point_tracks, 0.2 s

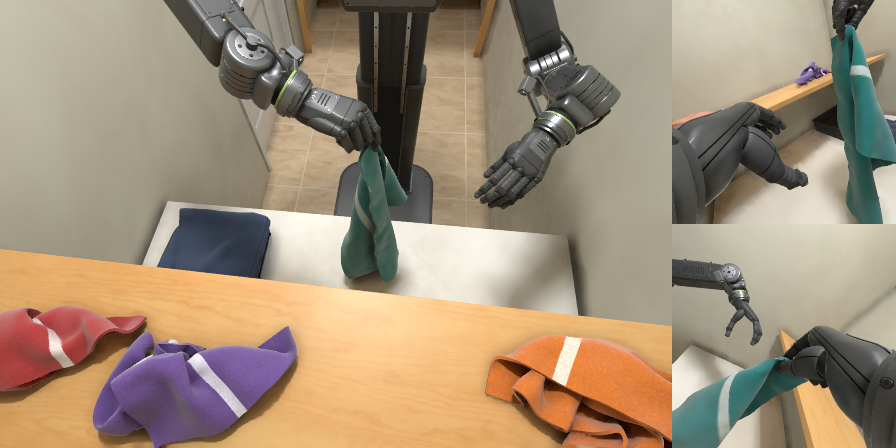R 44 -118 579, 47 55 69, 79 9 -61, 0, tips 13 45 103, 13 55 105, 5 38 53, -8 36 47, -18 35 43. L 260 -70 660, -50 51 69, 43 -55 72, 66, tips 12 0 104, 17 -78 106, 4 -79 106, -10 -79 102, -23 -80 90. Base. Camera 977, -9 -46 -88
0: (325.5, 81.5, 0.496)
1: (358.3, 145.4, 0.585)
2: (369.3, 145.1, 0.573)
3: (0.013, 0.045, 0.103)
4: (0.013, 0.055, 0.105)
5: (0.005, 0.038, 0.053)
6: (-0.008, 0.036, 0.047)
7: (-0.018, 0.035, 0.043)
10: (546.7, 135.7, 0.577)
11: (488.4, 171.1, 0.691)
12: (481.3, 194.6, 0.630)
13: (0.012, 0.000, 0.104)
14: (0.017, -0.078, 0.106)
15: (0.004, -0.079, 0.106)
16: (-0.010, -0.079, 0.102)
17: (-0.023, -0.080, 0.090)
base: (0.000, 0.000, 0.000)

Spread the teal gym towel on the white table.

0: (325.8, 81.2, 0.496)
1: (358.5, 145.1, 0.585)
2: (369.6, 144.7, 0.573)
3: (0.020, 0.081, 0.076)
4: (0.021, 0.016, 0.081)
6: (-0.009, 0.035, 0.047)
10: (538.1, 145.0, 0.592)
11: (476.8, 170.3, 0.706)
12: (472.6, 199.1, 0.648)
14: (0.017, -0.079, 0.106)
